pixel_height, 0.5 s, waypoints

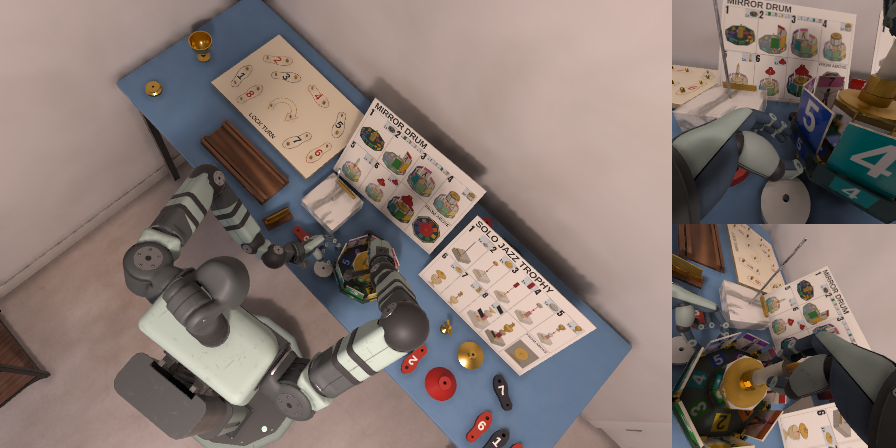R 221 1387 398, -1 100 0, 15 0 99, 14, tips 11 26 104, 21 51 105, 5 53 105, -8 36 47. L 128 1531 445, 76 57 -30, -37 0 -93, 36, tips 12 -15 104, 20 -64 106, 5 -64 105, -8 -34 55. Base. Camera 1586, 8 94 33, 100 -9 0

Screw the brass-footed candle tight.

R371256198499612499486t504515495i498492497m500494498r500500500 L333254054500500500501t501501500i500501500m500500500r500500500 B500500500
